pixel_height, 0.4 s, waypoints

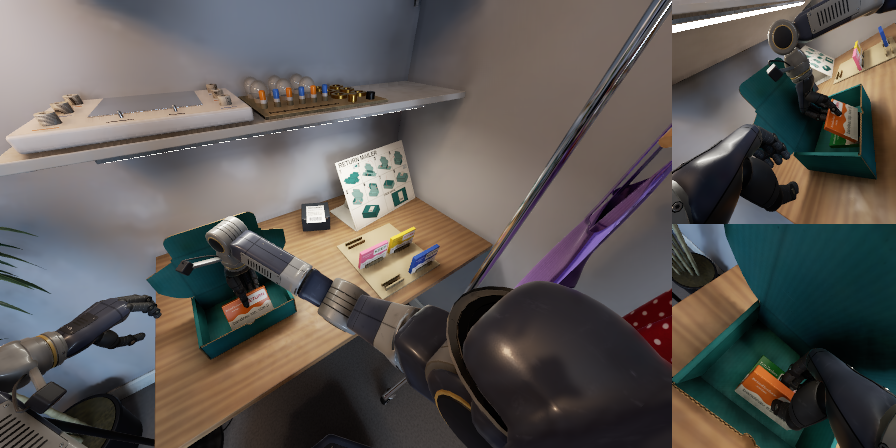R -259 578 349, 27 86 -42, -54 50 68, 9, tips 16 31 124, 20 55 126, 4 54 126, -12 54 121, -28 54 109. L -429 502 244, 11 93 35, -29 37 -88, 33, tips 14 -23 124, 21 -70 125, 4 -70 125, -13 -72 122, -28 -73 110. Base. Camera 651, 0 64 77, 100 0 0

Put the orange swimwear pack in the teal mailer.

R244299074505500503491t500499500i500499500m500499500r500498499l500500500 L145324150500500500499t500500499i500500500m500500500r500500500l500500500 B500500500
